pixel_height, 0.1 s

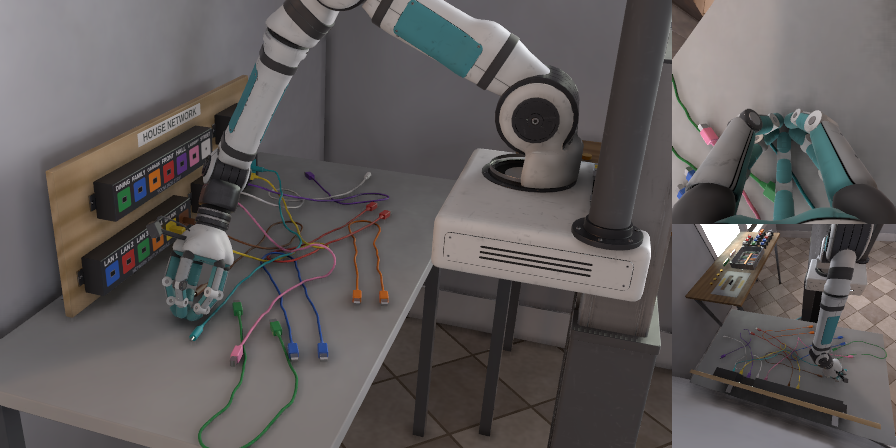R -238 685 1129, -23 82 -53, 33 57 75, 12, tips 0 -14 147, 13 -4 147, 9 11 147, -8 11 146, -13 -5 147. Base. Camera 707, 1 41 91, 100 -3 0

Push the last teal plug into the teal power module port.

R186307028500500500506t500495500i505499500m502503500r497504500l495498500 B500500500
